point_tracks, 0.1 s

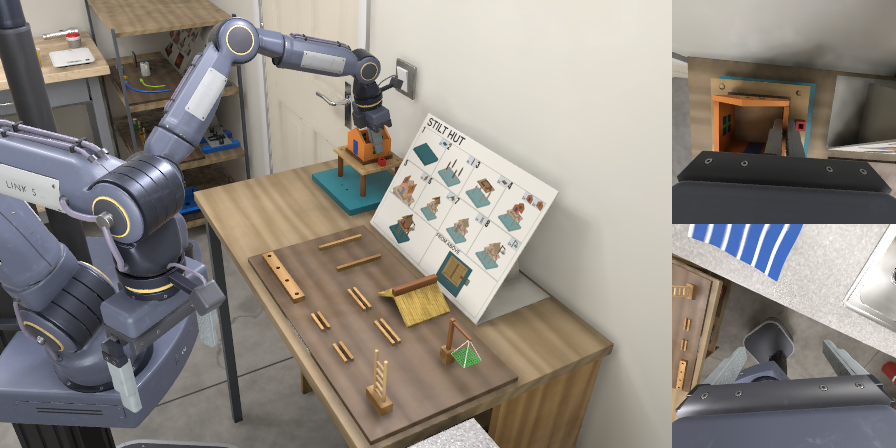R -190 164 717, 1 84 54, -55 45 -70, 110. L 106 -197 1589, 19 77 60, 46 48 -75, 5. Base. Camera 827, 0 -84 -54
0: (154.1, 282.3, 0.653)
1: (209.8, 332.4, 0.763)
2: (126.6, 401.2, 0.672)
10: (368.8, 104.3, 1.516)
11: (378.8, 147.8, 1.579)
12: (373.8, 144.1, 1.598)
base: (0.000, 0.000, 0.000)

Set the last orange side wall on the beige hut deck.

0: (154.3, 282.3, 0.653)
1: (210.0, 332.3, 0.763)
2: (126.9, 401.1, 0.672)
10: (368.9, 104.6, 1.517)
11: (380.3, 149.3, 1.574)
12: (372.3, 143.3, 1.605)
